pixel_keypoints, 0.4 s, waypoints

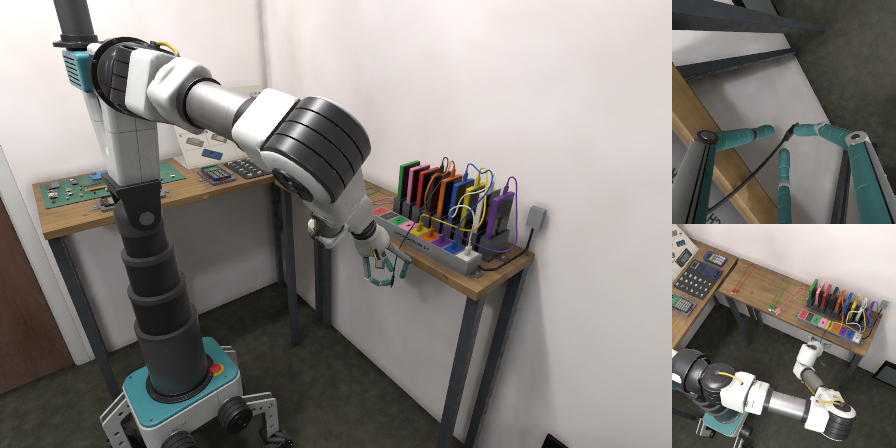R 151 134 996, 42 59 69, -87 4 50, 30, tips 0 -21 200, 18 11 200, -18 11 199. Base. Camera 1358, 0 -88 -47

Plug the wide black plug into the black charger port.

R540537500563575503549574497t500506500i495497500m504497500 B500500500
